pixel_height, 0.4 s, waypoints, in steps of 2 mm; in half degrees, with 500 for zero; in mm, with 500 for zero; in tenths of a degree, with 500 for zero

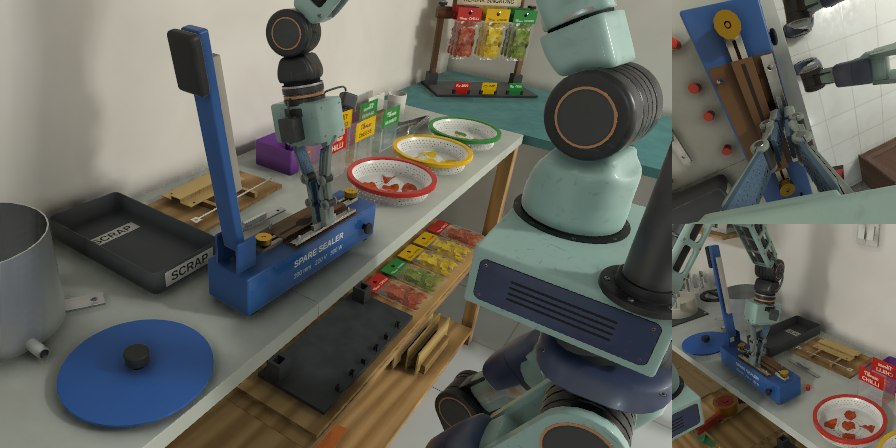R 8 427 800, 21 97 -16, 77 -26 -58, 5. Base. Camera 1307, 3 49 87, 100 -7 0

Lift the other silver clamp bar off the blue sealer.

R322209442498500497495 B500500500
